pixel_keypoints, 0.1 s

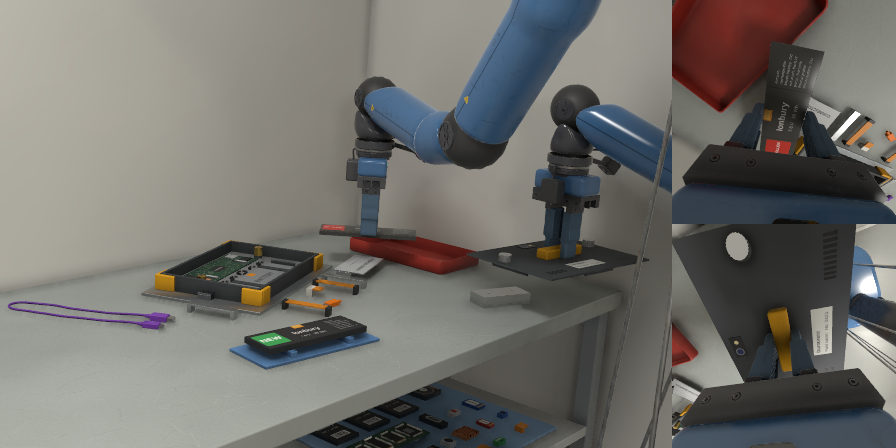R 359 38 1577, -6 97 22, 63 20 -75, 21. L 59 1 1745, -6 98 21, -7 21 -98, 56. Base. Camera 1317, 6 -97 -22

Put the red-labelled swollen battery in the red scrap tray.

R729423500716532495727535505 L548397510540502512548491508 B500500500
